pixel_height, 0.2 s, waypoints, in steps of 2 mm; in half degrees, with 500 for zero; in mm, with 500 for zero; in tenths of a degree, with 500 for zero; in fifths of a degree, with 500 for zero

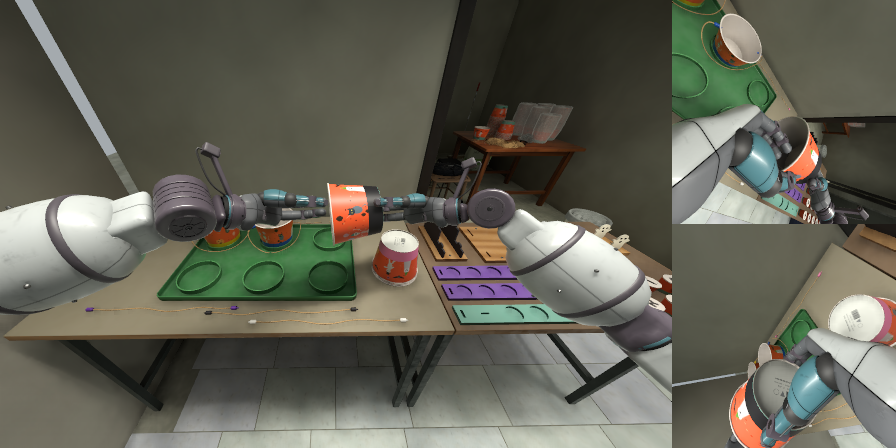R 106 305 509, -100 0 0, 0 67 74, 111, tips 22 -10 153, 30 122 156, 6 121 155. L -41 257 442, 99 4 14, 13 -66 -74, 32, tips 22 -32 153, 34 -84 155, 9 -84 154. Base. Head 0 35. Camera 1414, 0 57 82, 100 0 0

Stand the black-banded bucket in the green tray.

R375207555500500500485t501508502i500499500m500498500 L329206576501497495493t500496500i500505500m500505500 B500500500
